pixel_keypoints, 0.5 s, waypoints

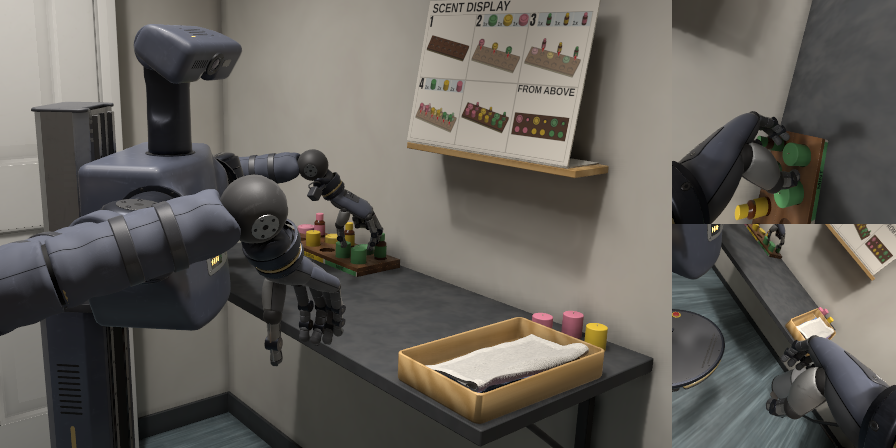R -54 150 938, -2 97 24, 48 -20 85, 62, tips 15 9 125, 21 85 125, 4 85 126, -13 86 122, -27 88 109. L 52 46 1799, 2 89 46, -99 -4 12, 48, tips 15 -15 124, 24 -78 125, 7 -79 125, -10 -40 66, -21 -39 60. Base. Camera 1342, 1 -97 -24

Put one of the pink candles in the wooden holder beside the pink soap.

R457539500438694498474659502t500500500i500500500m500500500r500500500l500500500 L518445495503511495534514495t500501500i500498500m500499500r500500500l499500500 B500500500
